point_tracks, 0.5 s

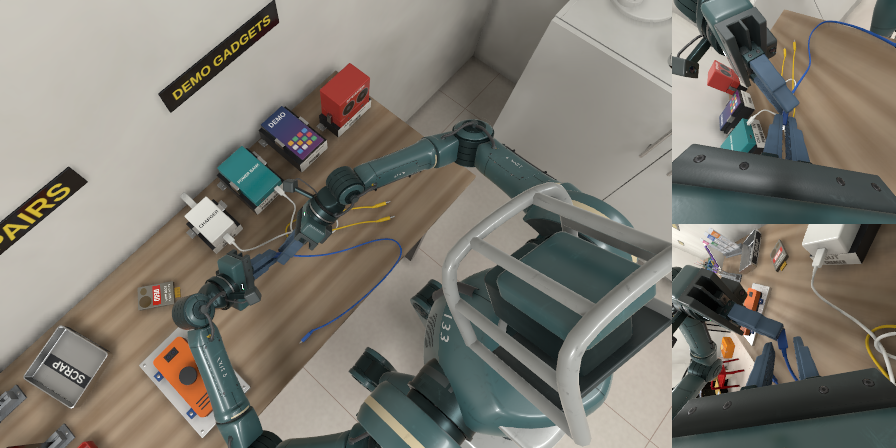R -113 64 986, -63 68 38, -1 -50 86, 27. L -143 73 980, 57 -43 70, 4 87 49, 6. Base. Camera 1053, -3 -34 -94
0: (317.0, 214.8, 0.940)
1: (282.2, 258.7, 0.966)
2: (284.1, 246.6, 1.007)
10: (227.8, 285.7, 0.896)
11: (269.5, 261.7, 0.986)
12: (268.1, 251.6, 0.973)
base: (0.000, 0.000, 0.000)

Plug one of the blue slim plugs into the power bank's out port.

0: (317.0, 214.8, 0.939)
1: (282.7, 255.0, 0.977)
2: (283.6, 249.8, 0.995)
10: (227.8, 285.7, 0.896)
11: (269.3, 260.5, 0.985)
12: (268.2, 252.7, 0.975)
